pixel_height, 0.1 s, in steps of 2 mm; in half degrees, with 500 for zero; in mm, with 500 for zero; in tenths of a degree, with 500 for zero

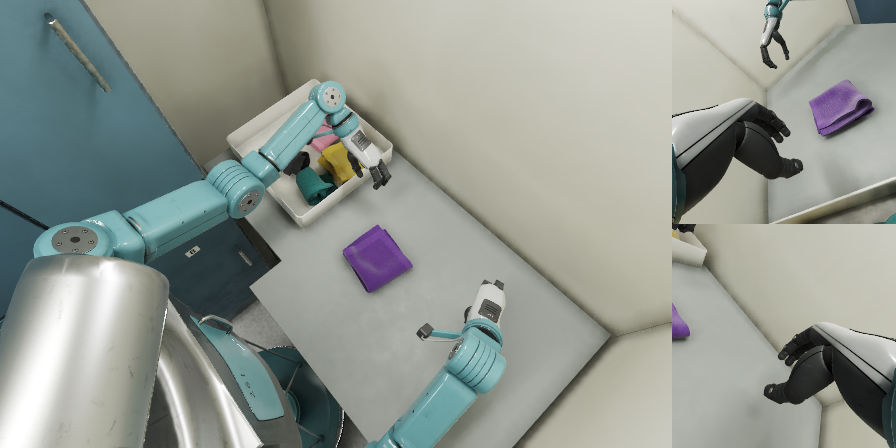R 238 801 185, 12 98 18, 55 -21 81, 45, tips 15 17 125, 21 77 126, 4 77 125. L 25 806 506, 10 99 -9, -75 14 65, 40, tips 15 -19 125, 21 -75 125, 4 -74 125. Base. Camera 1744, -6 90 43, 100 7 0

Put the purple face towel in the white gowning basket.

R478306471499502500501t500500500i500501500m501501499 L368178468500500500501t500500500i500500500m500500500 B500500500
